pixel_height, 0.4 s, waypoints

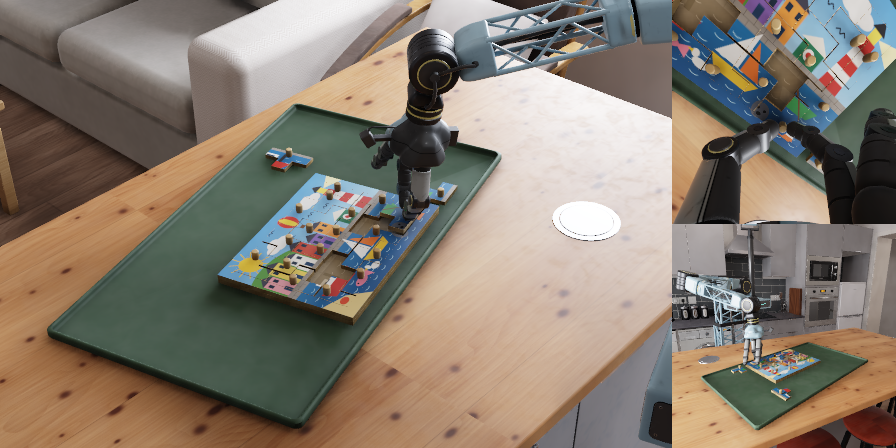R 96 1100 1598, -13 99 3, -18 -6 98, 9, tips 0 -19 176, 30 115 165, 0 13 178, -30 119 162. Base. Camera 1160, -1 58 81, 100 3 0

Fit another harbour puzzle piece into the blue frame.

R407204053500500500491t500502499i500505496m500496498r500500499 B500500500
